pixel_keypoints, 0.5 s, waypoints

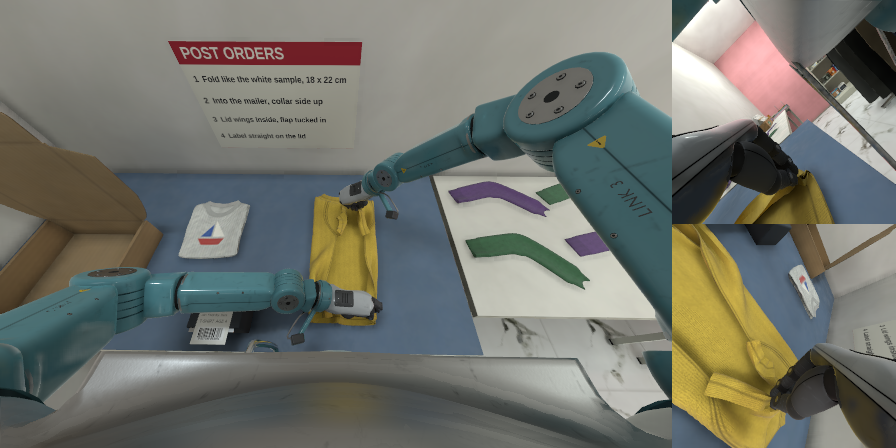R 63 -54 697, 20 25 95, -98 -3 22, 0, tips 15 39 124, 21 47 125, 7 50 125. L 84 222 551, 46 50 73, -89 24 40, 0, tips 14 -39 125, 22 -46 124, 5 -51 126. Base. Camera 619, 0 -56 -83

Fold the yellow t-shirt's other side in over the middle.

R498461521510478518504479519t505536481i497477487m498488493 L503614520523633511531631509t506463480i496521488m499514493 B500500500
